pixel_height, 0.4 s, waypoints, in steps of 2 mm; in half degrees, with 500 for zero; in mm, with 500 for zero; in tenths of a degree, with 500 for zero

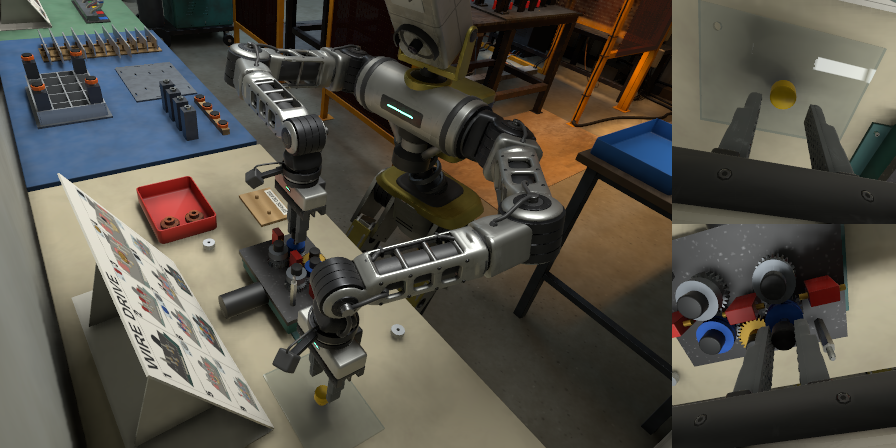R -18 580 696, -1 100 0, -54 0 84, 20. L 46 638 412, 1 100 0, -54 0 84, 40. Base. Camera 1517, 6 62 78, 100 -10 0

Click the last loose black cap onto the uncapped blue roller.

R296230469500499500480 L324382437500500500500 B500500500
